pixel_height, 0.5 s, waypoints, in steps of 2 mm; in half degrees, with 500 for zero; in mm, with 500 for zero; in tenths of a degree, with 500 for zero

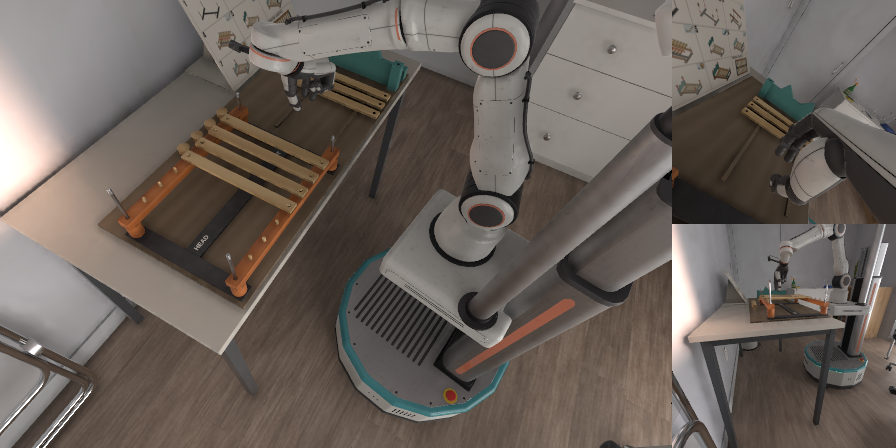R -33 710 846, 3 100 8, 48 -8 87, 33, tips 21 39 177, 34 93 179, 9 93 178, -14 57 94, -30 56 85. Base. Camera 1617, 7 84 54, 100 -8 0

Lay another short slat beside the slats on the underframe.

R328076445498500502499t500500500i500500500m500500500r500500499l500500500
